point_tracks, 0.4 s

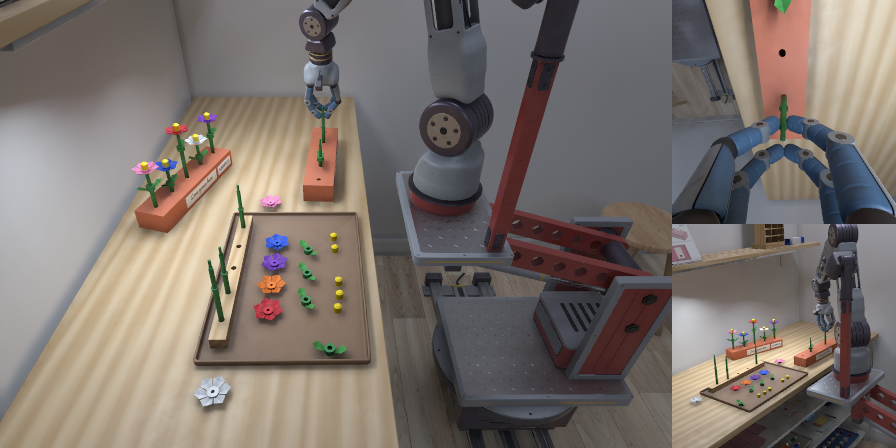R -35 -320 1275, 2 67 74, -100 -2 4, 5, tips 18 -11 147, 18 10 147, -18 6 146, -18 -7 146. Base. Camera 658, 1 -80 -60
0: (320.5, 69.5, 1.186)
1: (326.8, 109.0, 1.275)
2: (318.0, 108.9, 1.276)
3: (0.018, -0.011, 0.147)
4: (0.018, 0.010, 0.147)
5: (-0.018, 0.006, 0.146)
6: (-0.018, -0.007, 0.146)
base: (0.000, 0.000, 0.000)

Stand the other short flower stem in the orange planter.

0: (320.6, 75.6, 1.196)
1: (326.0, 114.4, 1.285)
2: (318.9, 114.3, 1.285)
3: (0.018, -0.008, 0.146)
4: (0.018, 0.005, 0.145)
5: (-0.018, 0.003, 0.145)
6: (-0.018, -0.005, 0.146)
